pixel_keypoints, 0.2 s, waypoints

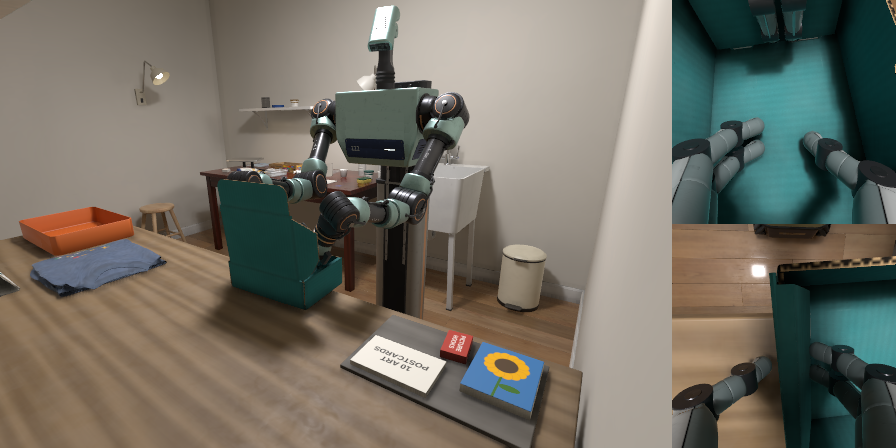R -223 119 1016, 8 96 25, 83 7 -55, 33, tips 0 -20 143, 12 31 146, -12 30 146. L -100 143 931, -46 73 51, 63 -13 76, 35, tips 0 26 145, 12 -26 147, -12 -25 147. Base. Camera 1230, -2 -96 -29

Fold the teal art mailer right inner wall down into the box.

R413502500415562497424565506t500507499i500493499m500486498 L481537503470580506453589500t500506501i500500500m500497501 B500500500
